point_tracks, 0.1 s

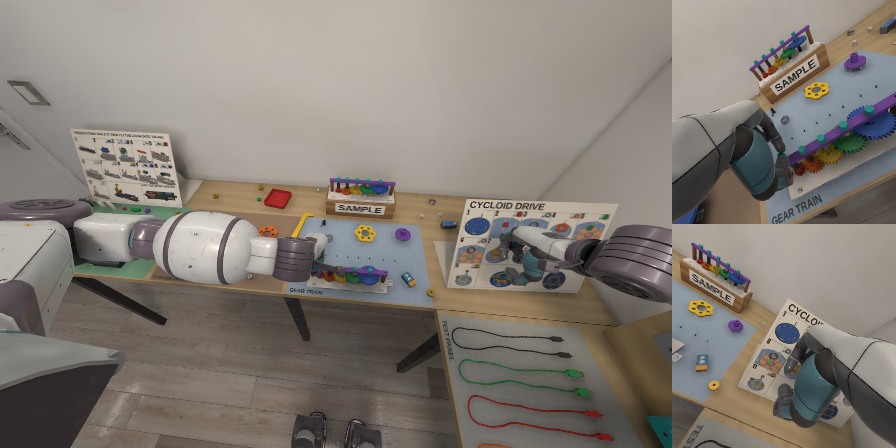R 425 106 559, 0 64 77, 14 -76 64, 11, tips 24 36 133, 26 80 135, 9 54 93. L -55 127 710, 0 64 77, -10 76 -64, 0, tips 24 -44 133, 27 -72 135, 9 -55 82. Base. Head 9 50. Camera 709, 0 -64 -76
0: (538.7, 236.9, 0.467)
1: (507.2, 271.0, 0.550)
2: (503.0, 260.2, 0.569)
3: (0.024, 0.036, 0.133)
4: (0.026, 0.080, 0.135)
5: (0.009, 0.054, 0.093)
10: (315.1, 241.3, 0.618)
11: (317.2, 265.9, 0.703)
12: (318.1, 260.3, 0.716)
13: (0.024, -0.044, 0.133)
14: (0.027, -0.072, 0.135)
15: (0.009, -0.055, 0.082)
base: (0.000, 0.000, 0.000)
head: (0.150, 0.871)

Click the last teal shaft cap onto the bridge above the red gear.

0: (538.6, 237.0, 0.468)
1: (507.1, 271.1, 0.550)
2: (502.9, 260.2, 0.569)
10: (315.9, 242.7, 0.624)
11: (317.6, 267.2, 0.709)
12: (318.5, 261.7, 0.722)
13: (0.025, -0.046, 0.132)
14: (0.028, -0.069, 0.135)
base: (0.000, 0.000, 0.001)
